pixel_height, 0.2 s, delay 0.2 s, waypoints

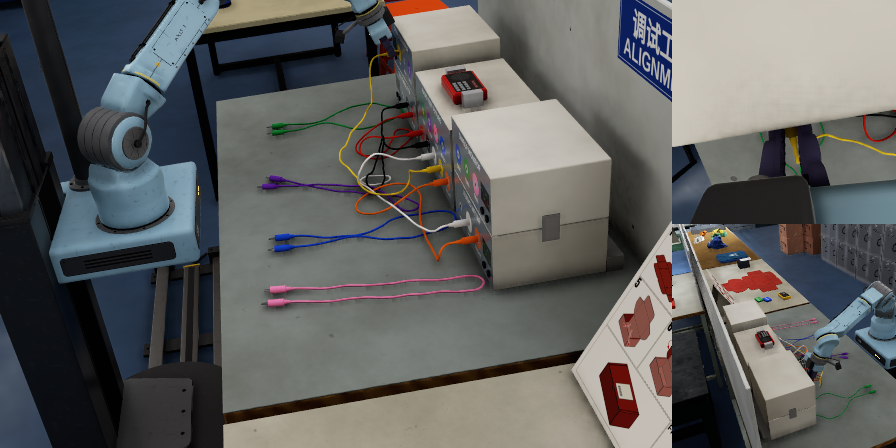R 47 720 2002, 38 92 5, 11 1 -99, 11. Base. Camera 889, -6 51 86, 99 11 0

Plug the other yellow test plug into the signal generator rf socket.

R394048168499499499489 B500500500
